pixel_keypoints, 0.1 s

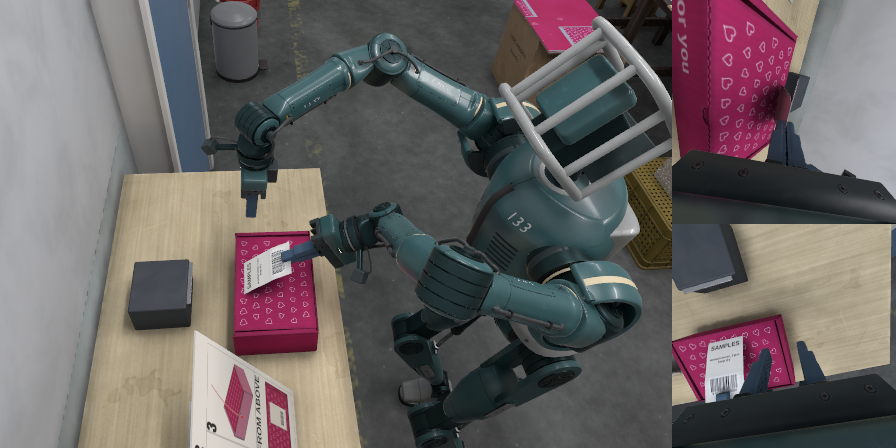R -173 -42 1120, -17 64 75, -10 -76 64, 36. L -92 65 1071, -91 32 26, -40 -54 -74, 0. Base. Camera 1014, 7 -64 -76

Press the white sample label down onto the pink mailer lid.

R416427485414506485414475486 L510527512452551511456559511 B500500500
